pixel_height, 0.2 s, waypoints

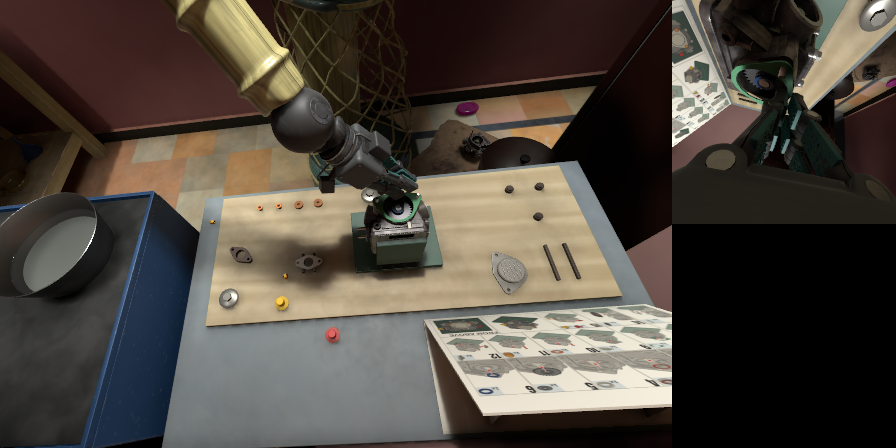R 69 487 339, 64 77 3, -4 0 100, 5. Camera 670, -9 87 48, 99 10 0

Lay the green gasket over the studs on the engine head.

R400183186500500500497
